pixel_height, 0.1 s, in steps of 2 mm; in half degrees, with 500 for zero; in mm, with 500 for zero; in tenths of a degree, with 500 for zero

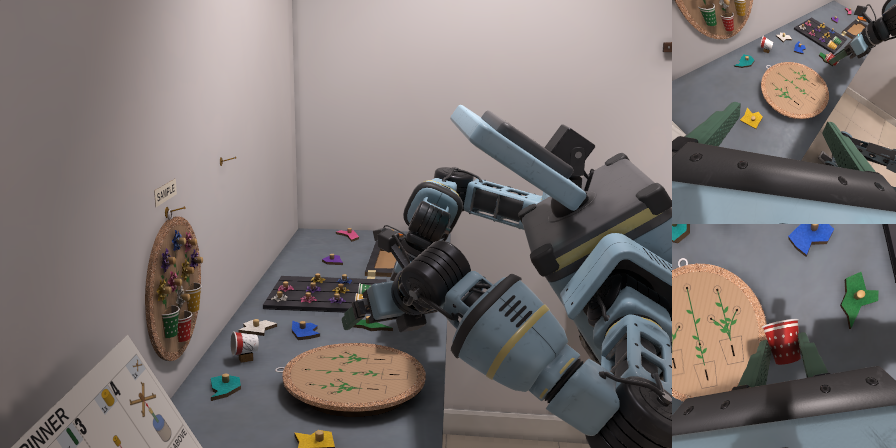R 105 610 1572, -41 91 6, 16 1 99, 37. L 69 456 1127, -29 58 76, 93 -1 36, 110. Base. Camera 1506, 0 26 97, 100 1 0

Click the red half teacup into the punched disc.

R387304448500500500494 L382316524500500500500 B500514500
